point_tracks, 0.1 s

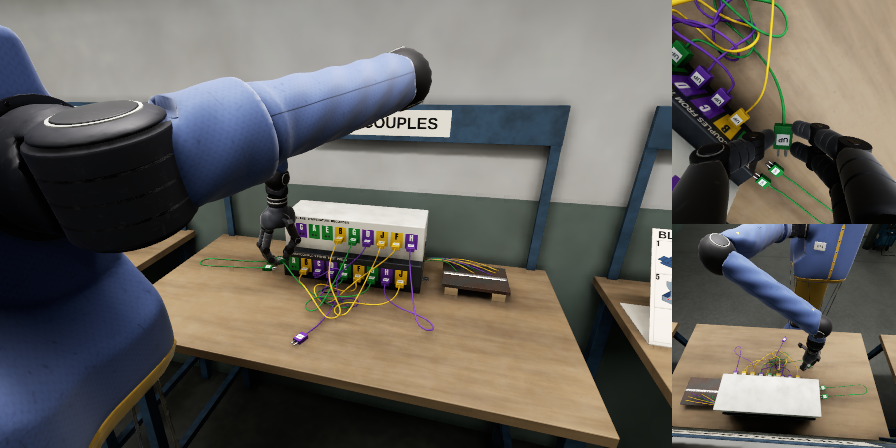R -180 103 1192, -2 91 41, -85 20 -49, 19, tips 0 -22 176, 15 19 178, -15 19 178. Base. Camera 667, -2 -92 -38
0: (277.3, 220.9, 1.143)
1: (284.4, 253.7, 1.202)
2: (273.2, 256.6, 1.183)
3: (0.000, -0.022, 0.176)
4: (0.015, 0.019, 0.178)
5: (-0.015, 0.019, 0.178)
base: (0.000, 0.000, 0.000)

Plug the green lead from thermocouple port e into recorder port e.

0: (287.4, 206.7, 1.119)
1: (292.8, 241.6, 1.172)
2: (285.2, 242.4, 1.167)
3: (0.000, 0.001, 0.166)
4: (0.015, 0.001, 0.171)
5: (-0.015, 0.002, 0.171)
